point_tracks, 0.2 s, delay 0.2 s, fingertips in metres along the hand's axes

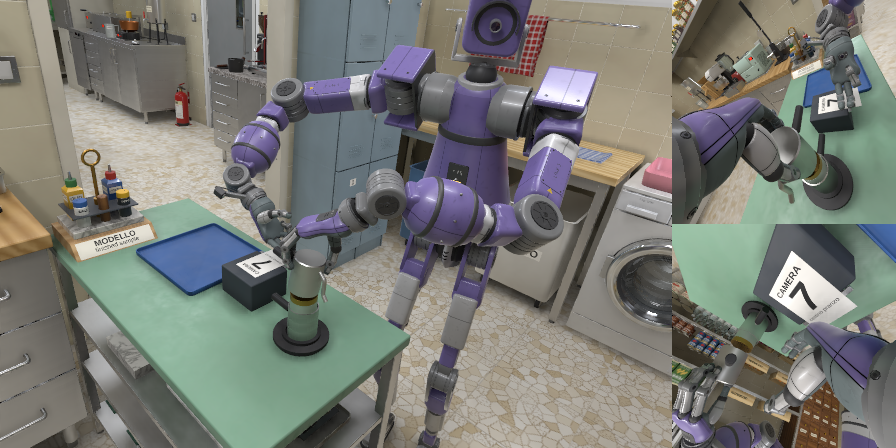R -107 24 1022, 73 17 -66, 11 93 36, 80, tips 15 -1 125, 23 94 125, 6 94 125, -10 40 66. L -52 78 875, -22 86 47, 95 29 -9, 58, tips 15 -11 125, 22 -84 125, 4 -84 125, -12 -78 122. Base. Camera 1486, 8 -89 -45
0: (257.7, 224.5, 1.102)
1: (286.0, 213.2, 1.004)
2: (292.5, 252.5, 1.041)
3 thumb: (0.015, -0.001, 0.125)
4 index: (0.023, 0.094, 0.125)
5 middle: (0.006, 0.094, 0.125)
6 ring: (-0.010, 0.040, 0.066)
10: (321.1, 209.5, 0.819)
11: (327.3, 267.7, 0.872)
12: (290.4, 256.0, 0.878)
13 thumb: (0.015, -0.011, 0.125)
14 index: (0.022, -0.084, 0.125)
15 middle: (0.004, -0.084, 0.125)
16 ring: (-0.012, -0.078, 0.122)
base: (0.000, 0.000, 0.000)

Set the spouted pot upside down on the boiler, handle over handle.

0: (257.7, 224.5, 1.102)
1: (286.0, 213.2, 1.004)
2: (292.6, 252.5, 1.041)
5 middle: (0.006, 0.095, 0.125)
6 ring: (-0.010, 0.040, 0.065)
10: (322.8, 213.6, 0.822)
11: (325.9, 269.6, 0.877)
12: (296.2, 260.1, 0.883)
13 thumb: (0.018, -0.047, 0.116)
14 index: (0.020, -0.061, 0.122)
15 middle: (0.004, -0.071, 0.122)
